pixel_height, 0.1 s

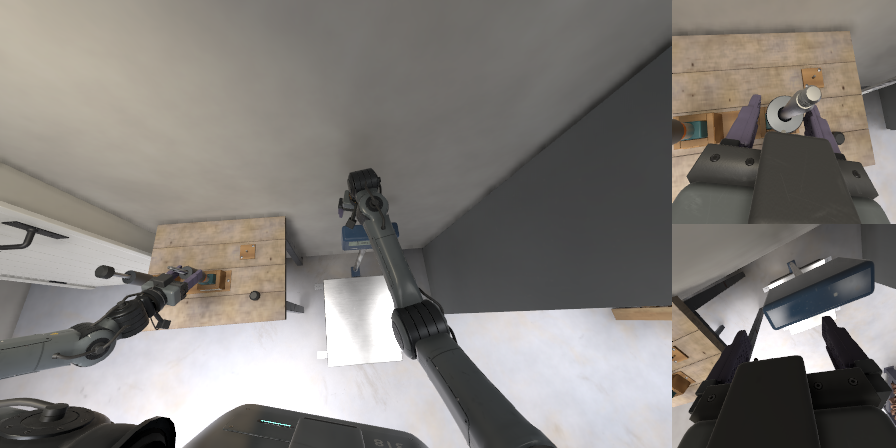R 71 763 330, 0 100 0, 99 0 -15, 94. L -470 780 135, 13 74 65, 98 0 -19, 58. Base. Camera 966, 0 93 36, 100 0 0

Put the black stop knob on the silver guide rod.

R356214204 L187274187501500500500 B500500500
